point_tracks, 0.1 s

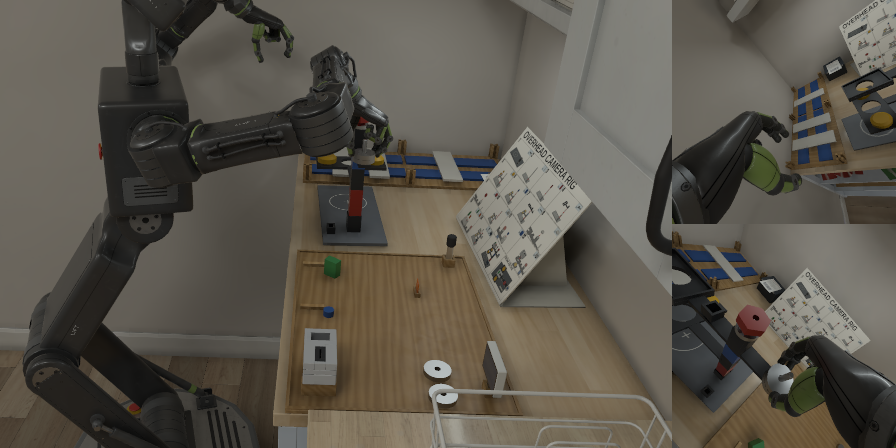R 63 -166 1471, -9 88 46, 94 -8 33, 42, tips 15 19 124, 24 75 125, 6 76 125, -10 43 56, -22 42 51. L -169 -459 1777, 11 85 52, -93 27 -26, 60, tips 15 -10 124, 24 -84 126, 6 -85 126, -10 -40 66, -21 -39 59. Base. Camera 1667, 5 -89 -46
0: (369.2, 97.5, 1.415)
1: (350.4, 149.9, 1.461)
2: (375.9, 148.7, 1.481)
3: (0.015, 0.019, 0.124)
4: (0.024, 0.075, 0.125)
5: (0.006, 0.076, 0.125)
6: (-0.010, 0.043, 0.056)
7: (-0.022, 0.042, 0.051)
10: (265.8, 8.9, 1.715)
11: (258.8, 56.9, 1.767)
12: (286.8, 50.9, 1.787)
13: (0.015, -0.010, 0.124)
14: (0.024, -0.084, 0.126)
15: (0.006, -0.085, 0.126)
16: (-0.010, -0.040, 0.066)
17: (-0.021, -0.039, 0.059)
base: (0.000, 0.000, 0.000)

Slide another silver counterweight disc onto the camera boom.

0: (369.0, 98.1, 1.416)
1: (353.1, 150.3, 1.464)
2: (372.5, 149.5, 1.479)
3: (0.017, 0.041, 0.119)
4: (0.023, 0.063, 0.123)
5: (0.005, 0.066, 0.123)
6: (-0.011, 0.043, 0.056)
7: (-0.021, 0.041, 0.051)
10: (265.8, 8.9, 1.715)
11: (258.9, 56.9, 1.767)
12: (286.7, 50.9, 1.787)
14: (0.024, -0.085, 0.126)
